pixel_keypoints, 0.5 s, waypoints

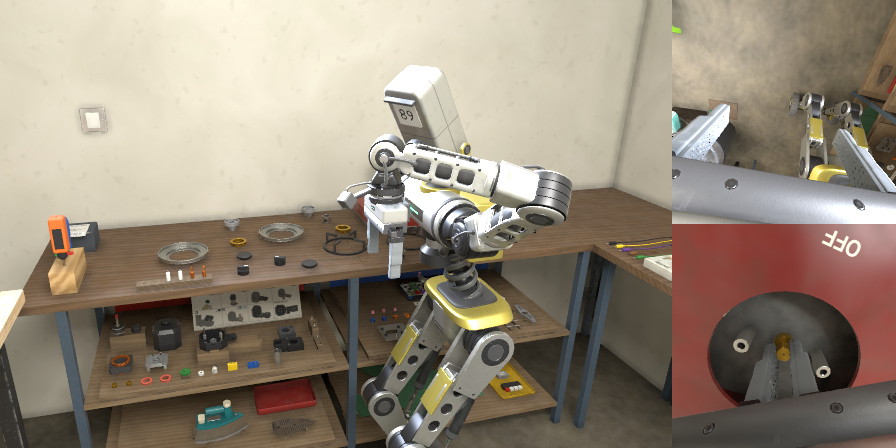R 199 -67 2289, -1 93 36, -66 26 -71, 13. L 92 67 1085, -1 94 35, -26 -34 90, 110. Base. Camera 789, 1 -94 -35

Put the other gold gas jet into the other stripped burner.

R548432500551473501544477499 L548463500 B500500500
